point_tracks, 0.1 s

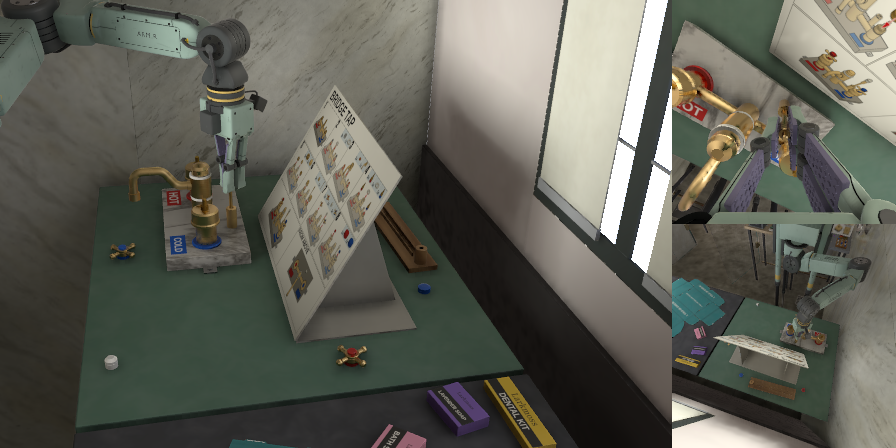R -190 -80 1389, -2 88 47, 73 33 -59, 9. Base. Camera 1456, 2 -89 -46
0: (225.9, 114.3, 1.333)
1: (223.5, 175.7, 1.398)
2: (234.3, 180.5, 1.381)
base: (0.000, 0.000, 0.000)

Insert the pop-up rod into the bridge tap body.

0: (225.9, 114.3, 1.333)
1: (221.3, 174.7, 1.402)
2: (236.5, 181.6, 1.377)
